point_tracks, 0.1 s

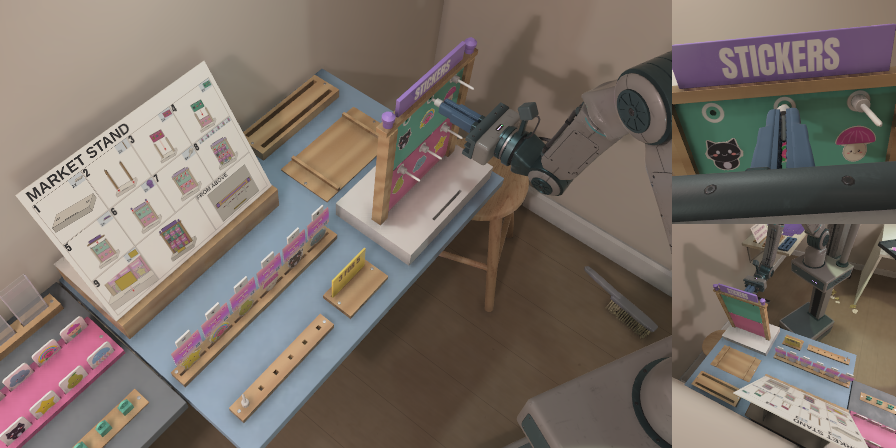R 205 -213 1259, -76 -54 36, 65 -63 43, 4. Base. Camera 1218, 1 -57 -83
0: (502.2, 139.7, 1.217)
1: (443.0, 110.8, 1.254)
2: (450.4, 103.7, 1.265)
base: (0.000, 0.000, 0.000)

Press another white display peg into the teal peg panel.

0: (500.3, 139.0, 1.219)
1: (441.9, 109.7, 1.258)
2: (448.2, 103.7, 1.266)
